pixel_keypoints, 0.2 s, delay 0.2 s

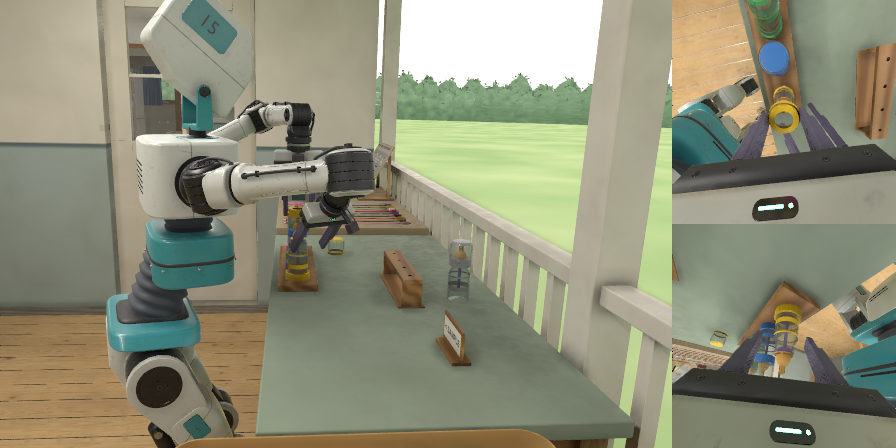R -74 56 1444, -37 58 72, -85 9 -52, 78. L -104 -35 1465, -2 98 21, 100 1 5, 56. Base. Camera 493, 2 -98 -21

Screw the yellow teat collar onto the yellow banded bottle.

R479527502482550508449554517 L462417502473483501450482502 B500500500
